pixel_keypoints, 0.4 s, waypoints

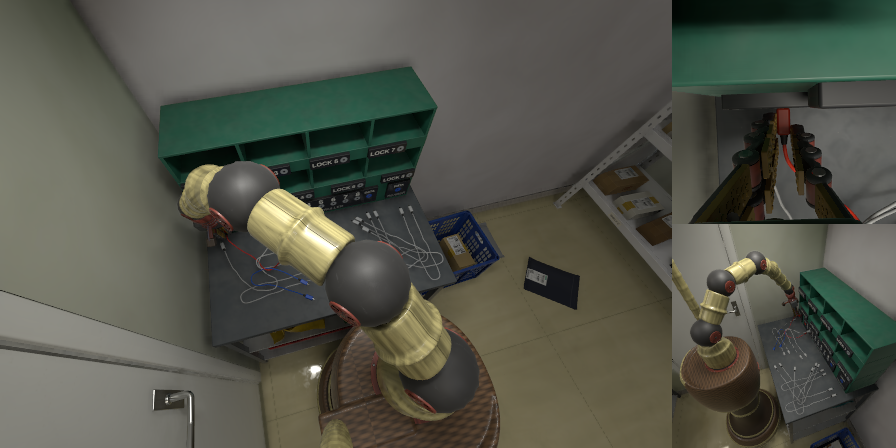R -400 27 1061, -6 28 96, 96 -23 13, 12. Base. Camera 1824, 1 -50 -86

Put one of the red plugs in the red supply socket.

R378495502386510503391508501 B500500499
